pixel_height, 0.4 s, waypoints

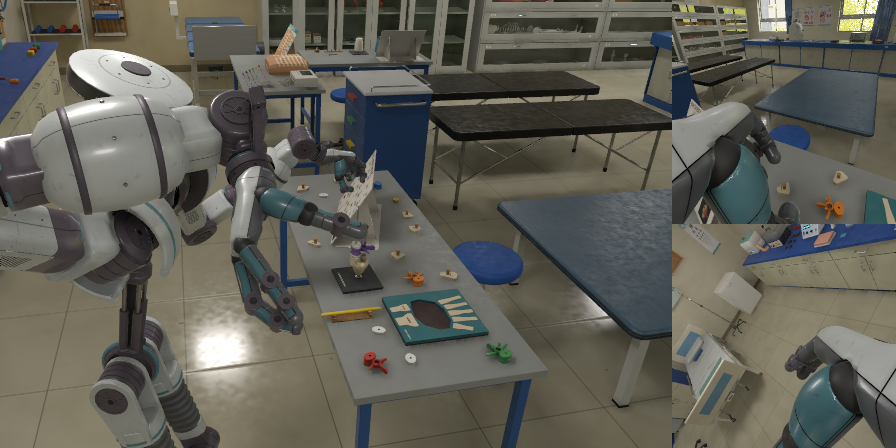R -2 393 628, 84 35 -41, -53 43 -73, 119, tips 21 -14 152, 30 130 154, 6 130 155. L 99 836 1875, 48 85 -20, -54 11 -83, 33, tips 23 -21 137, 24 -94 139, 9 -54 93. Base. Camera 1210, 2 46 89, 100 -3 0

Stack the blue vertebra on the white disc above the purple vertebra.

R322270817 L363181384506552503499t500500500i500500500m500500500 B500500500
